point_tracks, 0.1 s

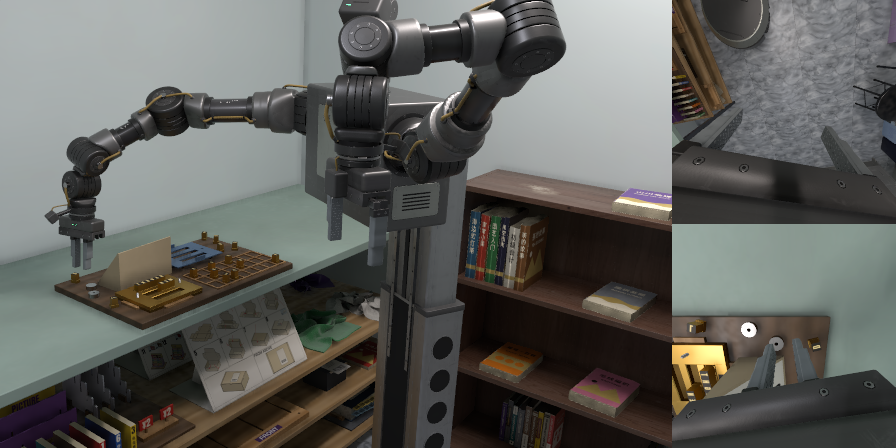R -657 102 1848, -7 98 20, -91 -15 38, 25. L 27 29 1052, -4 95 30, 47 28 -84, 110. Base. Camera 762, 4 -95 -30
0: (80.8, 217.1, 1.824)
1: (87.5, 264.0, 1.839)
2: (74.1, 261.2, 1.856)
10: (356.9, 163.2, 1.017)
11: (376.2, 257.1, 0.998)
12: (332.4, 230.3, 1.107)
base: (0.000, 0.000, 0.000)

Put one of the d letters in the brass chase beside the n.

0: (73.7, 216.4, 1.857)
1: (80.2, 262.5, 1.873)
2: (66.6, 259.8, 1.888)
10: (356.9, 163.5, 1.016)
11: (376.3, 257.6, 0.997)
12: (332.4, 230.7, 1.106)
